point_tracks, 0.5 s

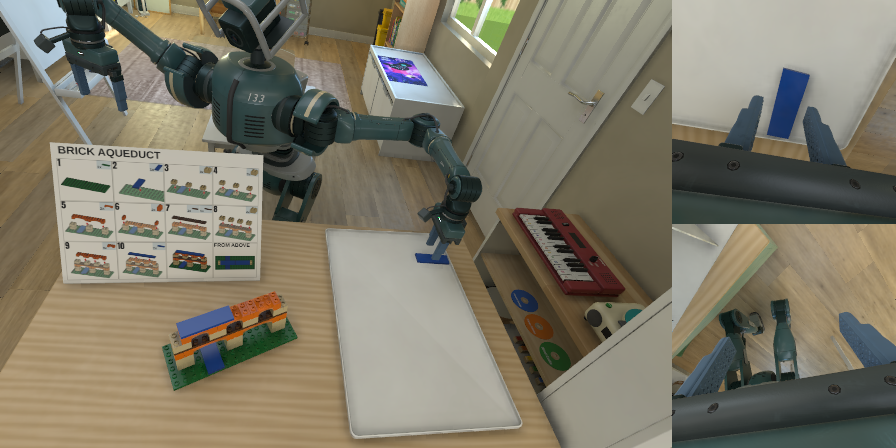R -559 -304 878, -17 73 66, -89 -40 22, 110. L 270 68 1009, -18 73 66, -8 -68 73, 44. Base. Camera 1526, 17 -73 -66
0: (88.3, 43.5, 0.799)
1: (122.8, 105.2, 0.864)
2: (82.0, 87.6, 0.893)
10: (449.7, 215.2, 0.930)
11: (429.6, 239.4, 1.032)
12: (436.0, 256.2, 0.986)
base: (0.000, 0.000, 0.000)

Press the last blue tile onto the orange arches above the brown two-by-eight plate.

0: (88.2, 43.7, 0.799)
1: (122.7, 105.4, 0.865)
2: (82.0, 87.8, 0.893)
10: (452.8, 215.8, 0.943)
11: (433.4, 239.8, 1.046)
12: (439.7, 256.3, 0.999)
